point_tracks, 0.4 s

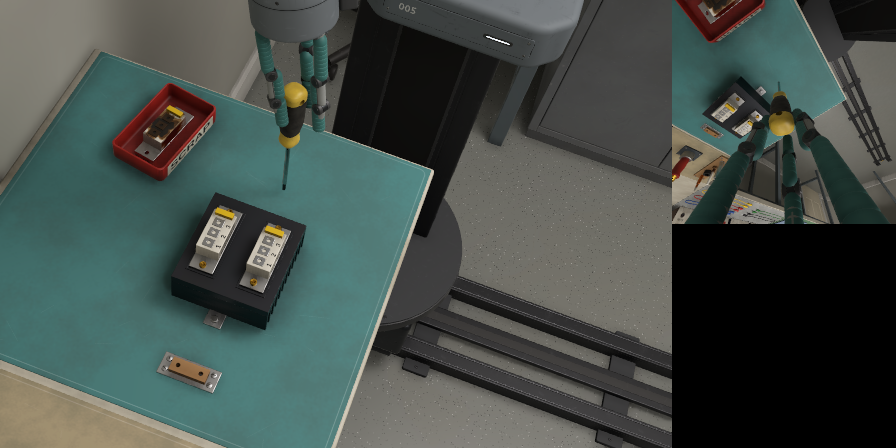R -41 -140 1139, 4 67 74, 25 -72 64, 38. Base. Camera 1915, 14 -54 -83
0: (295.0, 29.6, 1.050)
1: (295.4, 125.2, 1.120)
2: (308.3, 94.9, 1.158)
base: (0.000, 0.000, 0.000)

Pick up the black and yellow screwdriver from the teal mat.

0: (301.7, 34.0, 1.047)
1: (299.8, 127.3, 1.120)
2: (311.7, 98.5, 1.154)
